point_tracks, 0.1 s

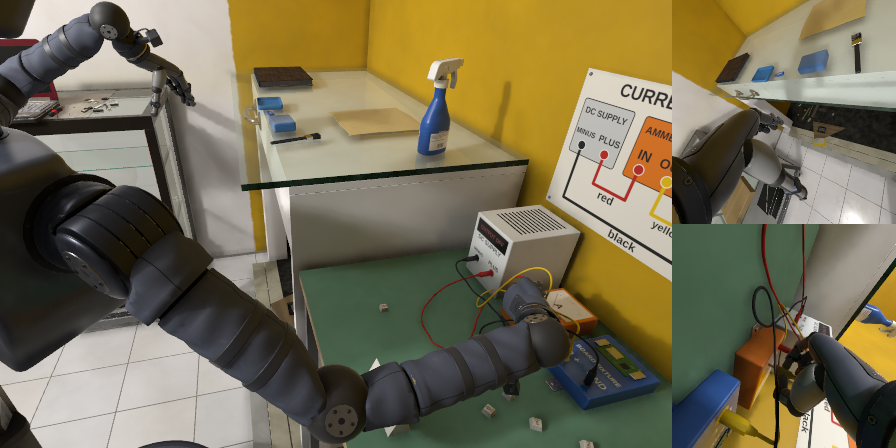R 405 165 757, 82 12 55, -47 -40 79, 1, tips 18 35 106, 19 57 107, 7 45 62, -10 43 56, -22 42 51. L -410 -296 980, -2 86 52, -47 45 -76, 96, tips 15 12 123, 21 -106 124, 4 -106 125, -13 -107 122, -28 -104 102. Camera 599, 2 -86 -52
0: (506.9, 307.7, 0.690)
1: (547.5, 311.0, 0.748)
2: (537.9, 304.8, 0.765)
3: (0.018, 0.035, 0.106)
4: (0.019, 0.057, 0.107)
5: (0.007, 0.045, 0.062)
6: (-0.010, 0.043, 0.056)
7: (-0.022, 0.042, 0.051)
10: (162.5, 54.2, 0.918)
11: (153.7, 110.9, 0.936)
12: (189.9, 100.7, 1.024)
13: (0.015, 0.012, 0.123)
14: (0.021, -0.106, 0.124)
15: (0.004, -0.106, 0.125)
16: (-0.013, -0.107, 0.122)
17: (-0.028, -0.104, 0.102)

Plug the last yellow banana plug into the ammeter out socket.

0: (506.1, 310.1, 0.694)
1: (546.3, 313.2, 0.752)
2: (537.2, 307.3, 0.768)
3: (0.018, 0.044, 0.102)
4: (0.021, 0.048, 0.103)
6: (-0.011, 0.043, 0.055)
10: (162.5, 54.2, 0.918)
11: (153.8, 110.9, 0.936)
12: (189.9, 100.7, 1.024)
